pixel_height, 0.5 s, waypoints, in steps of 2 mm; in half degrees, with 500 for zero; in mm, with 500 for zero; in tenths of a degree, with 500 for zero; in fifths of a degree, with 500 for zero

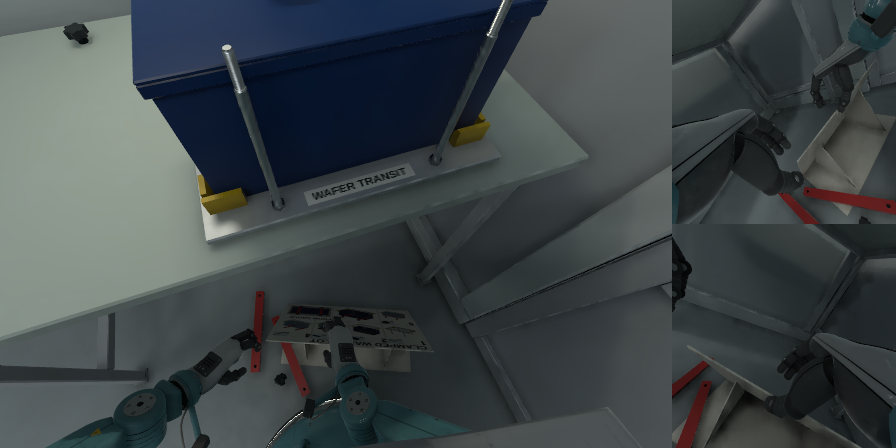R -21 756 79, -30 94 17, 6 -16 99, 38, tips 15 20 124, 21 73 126, 4 73 125. L -194 706 38, 24 97 6, -43 16 -89, 38, tips 15 -20 124, 21 -73 125, 5 -74 125. Base. Head -8 62. Camera 1047, 0 88 47, 100 0 0

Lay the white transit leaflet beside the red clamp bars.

R326339123500500500501t500500501i500500500m500501500 L218366171482554491500t500500500i501500500m500501500 B500500500 E501500
